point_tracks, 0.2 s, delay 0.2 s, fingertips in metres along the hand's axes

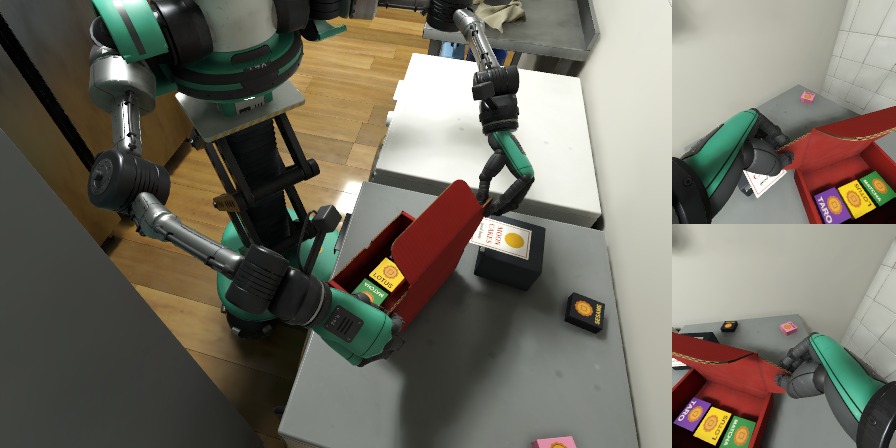R 76 138 575, 42 16 89, 73 53 -44, 0, tips 15 41 124, 20 53 125, 4 53 125, -12 52 122, -28 51 109. L 272 -28 707, -40 84 37, -73 -53 43, 0, tips 16 -38 124, 21 -51 126, 4 -51 125, -13 -50 122, -28 -51 110. Base. Camera 720, 0 -61 -79
0: (356.7, 321.9, 0.468)
1: (381.5, 312.6, 0.580)
2: (392.2, 321.2, 0.571)
3 thumb: (0.015, 0.041, 0.124)
4 index: (0.020, 0.053, 0.125)
5 middle: (0.004, 0.053, 0.125)
6 ring: (-0.012, 0.052, 0.122)
7 little: (-0.028, 0.051, 0.109)
10: (524.2, 146.7, 0.663)
11: (481.0, 204.6, 0.711)
12: (491.0, 210.3, 0.703)
13 thumb: (0.016, -0.038, 0.124)
14 index: (0.021, -0.051, 0.126)
15 middle: (0.004, -0.051, 0.125)
16 ring: (-0.013, -0.050, 0.122)
17 little: (-0.028, -0.051, 0.110)
base: (0.000, 0.000, 0.000)

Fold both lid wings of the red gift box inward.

0: (356.4, 322.1, 0.468)
1: (381.3, 312.7, 0.579)
2: (392.0, 321.3, 0.570)
3 thumb: (0.020, 0.079, 0.102)
4 index: (0.019, 0.031, 0.114)
5 middle: (0.005, 0.044, 0.120)
6 ring: (-0.011, 0.046, 0.119)
10: (524.3, 146.7, 0.663)
11: (481.2, 204.7, 0.711)
12: (491.1, 210.4, 0.702)
13 thumb: (0.020, -0.077, 0.103)
14 index: (0.019, -0.030, 0.114)
15 middle: (0.005, -0.040, 0.119)
16 ring: (-0.011, -0.043, 0.119)
17 little: (-0.027, -0.049, 0.109)
